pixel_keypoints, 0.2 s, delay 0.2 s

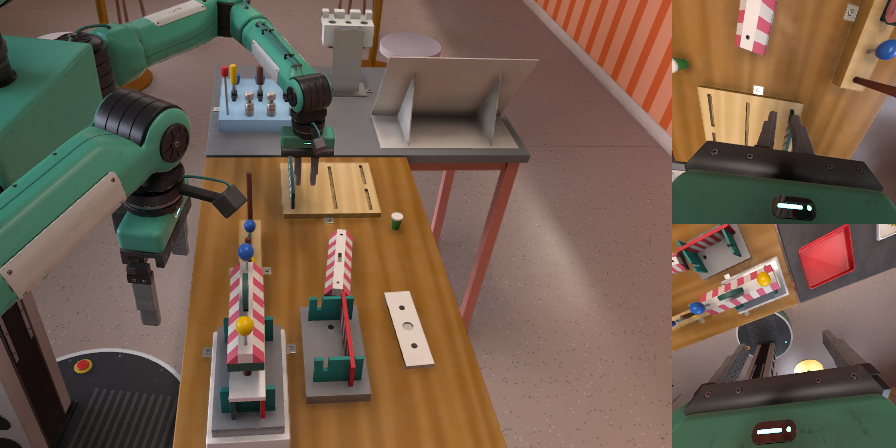R -207 67 734, -7 77 64, -8 63 -77, 110. L -67 -100 1329, -7 77 63, -99 1 -12, 21. Base. Camera 890, 7 -77 -63

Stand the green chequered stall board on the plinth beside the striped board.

R319465501345529501314641501 L461328562450395559468396558 B500500500
